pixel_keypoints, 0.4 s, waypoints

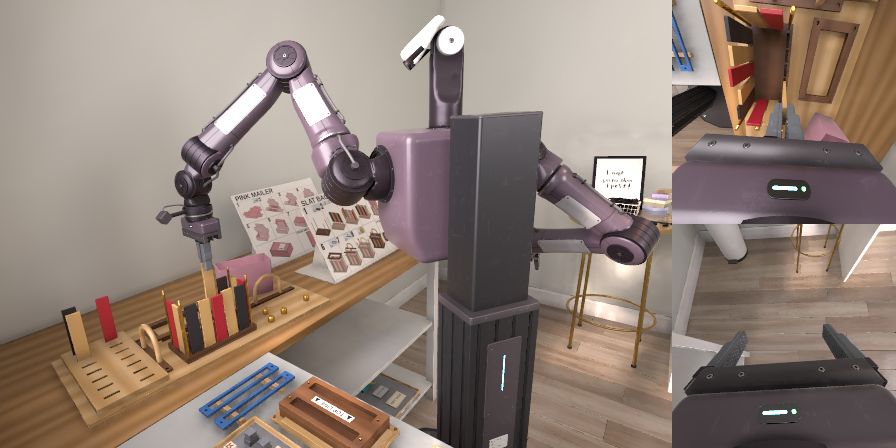R 639 137 1385, 44 53 73, 81 12 -58, 110. L -325 102 991, 6 96 27, -72 -15 68, 5. Base. Camera 542, -6 -96 -27

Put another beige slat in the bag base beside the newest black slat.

R676532500 L366510509371576507375579512 B500500500
